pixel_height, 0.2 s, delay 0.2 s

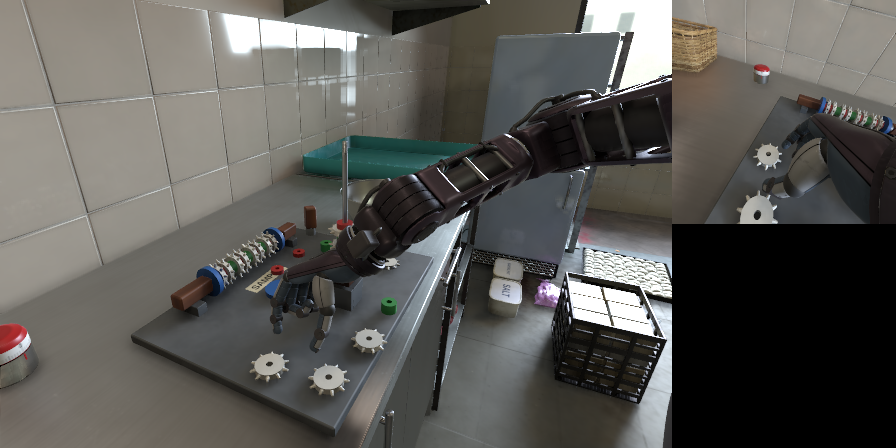R -52 306 367, -24 89 -38, -84 0 54, 29, tips 12 10 105, 12 67 105, 6 37 62, -8 34 55, -18 33 50. Base. Camera 372, 0 40 92, 100 1 0

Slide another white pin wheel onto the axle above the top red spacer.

R276342054500502500501t500500500i500501500m500500499r500500499l499500499 B500500500
